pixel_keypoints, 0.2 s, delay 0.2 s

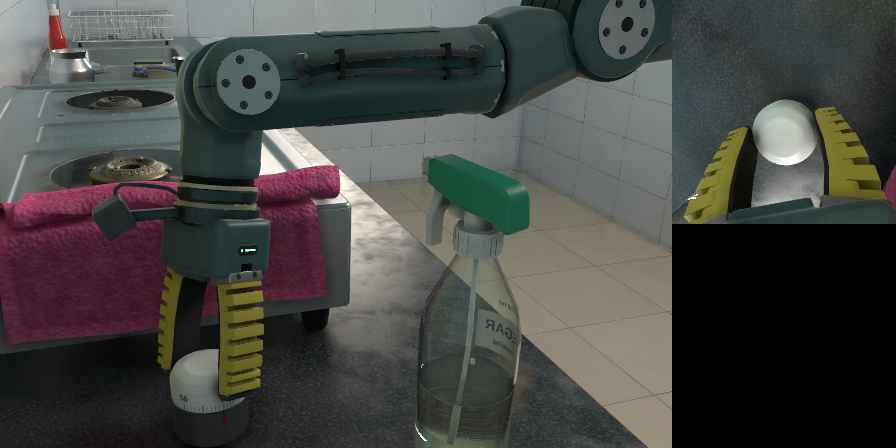R -106 125 574, -8 99 10, -75 -13 65, 57. Base. Camera 375, 1 -93 -36

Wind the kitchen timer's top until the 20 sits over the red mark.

R386535494388770504366721516 B500500500
